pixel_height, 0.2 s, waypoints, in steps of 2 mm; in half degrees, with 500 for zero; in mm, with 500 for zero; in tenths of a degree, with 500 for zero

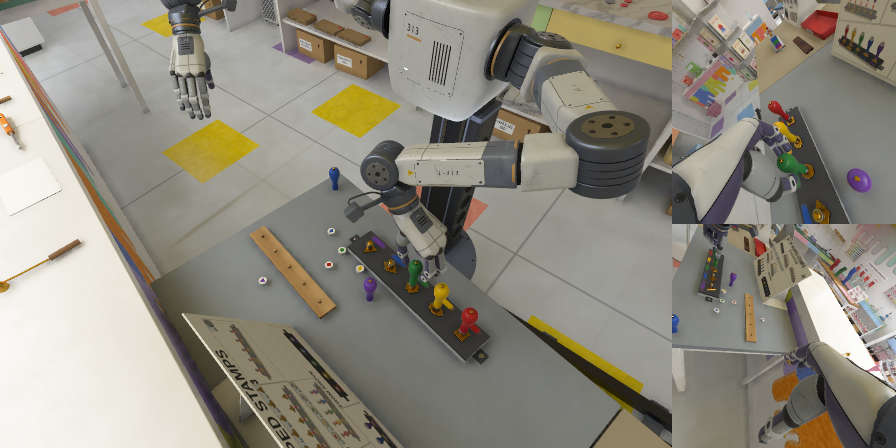R -327 526 827, 0 100 0, 7 0 -100, 96, tips 15 -12 123, 21 106 124, 4 106 125, -13 107 122, -28 104 102. L 124 677 441, 0 100 0, -71 0 71, 33, tips 15 -23 124, 24 -70 125, 6 -71 125, -10 -41 66, -21 -39 60. Base. Camera 1638, -4 77 63, 100 5 0

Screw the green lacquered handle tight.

R207097556r500500500 L415266480500500500501t500499500i500500500m500500500r500500500l500500500 B500500500
